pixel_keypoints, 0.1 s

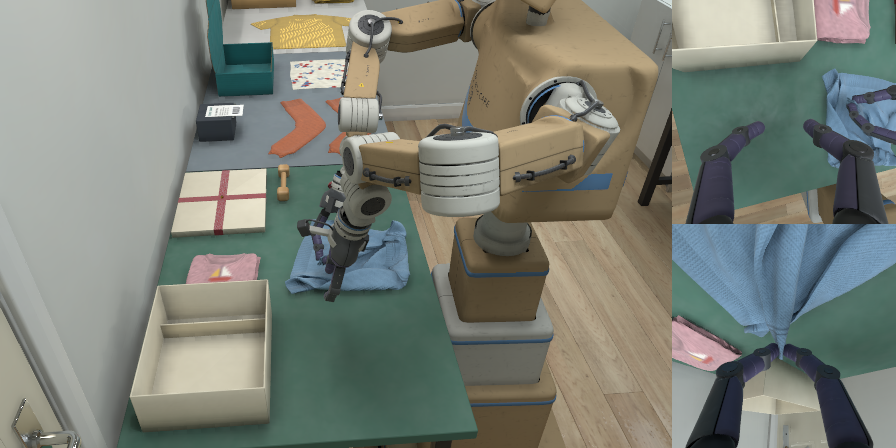R -23 69 1247, -27 93 24, 79 36 -50, 1, tips 0 -13 147, 0 5 148. L -12 105 1075, -25 66 71, 2 -72 69, 45, tips 0 31 146, 0 -31 147. Base. Camera 1694, -1 -80 -60

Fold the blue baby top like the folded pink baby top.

R501465507482539509486544511t500511496i500485493 L509520500493560502492606498i500500500 B500500500
